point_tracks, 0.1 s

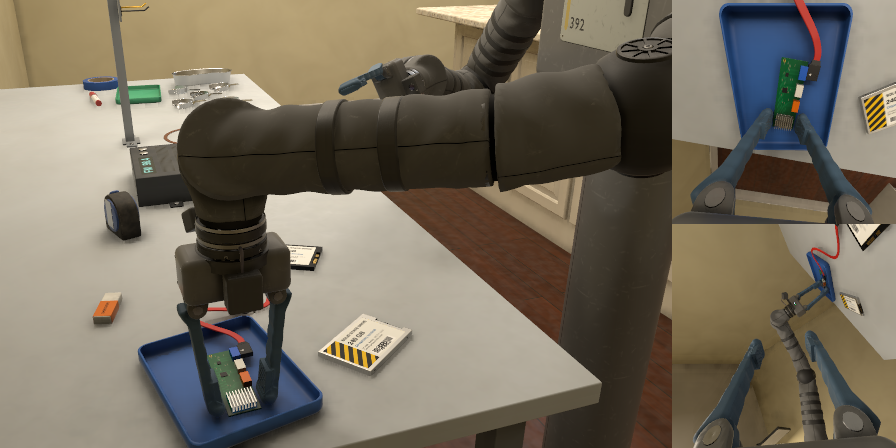R 40 -159 947, -42 37 -83, 41 89 19, 66. L -96 169 668, -1 92 39, 93 -14 34, 37. Camera 439, 0 -92 -40
0: (391.6, 94.4, 1.047)
1: (350.5, 84.0, 0.939)
2: (374.7, 139.2, 0.956)
10: (233.7, 285.2, 0.621)
11: (266.7, 383.8, 0.678)
12: (211.9, 396.3, 0.658)

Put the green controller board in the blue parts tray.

10: (232.9, 269.6, 0.614)
11: (266.4, 370.5, 0.671)
12: (211.0, 382.8, 0.651)
